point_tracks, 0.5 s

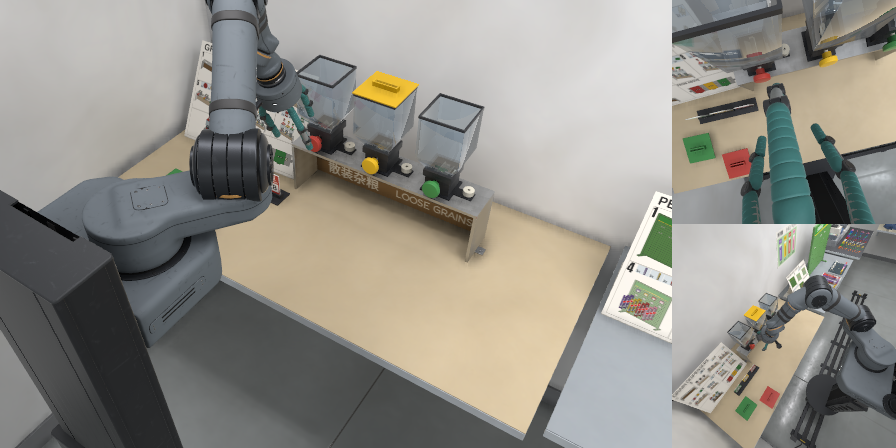R -88 -221 1465, 23 44 87, 97 -9 -22, 93. Base. Camera 1164, -1 -72 -69
0: (282.0, 98.0, 1.361)
1: (274.8, 132.2, 1.477)
2: (320.8, 126.4, 1.453)
base: (0.000, 0.000, 0.000)

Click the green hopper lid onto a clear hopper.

0: (243.8, 123.0, 1.447)
1: (239.9, 153.0, 1.564)
2: (282.7, 148.2, 1.539)
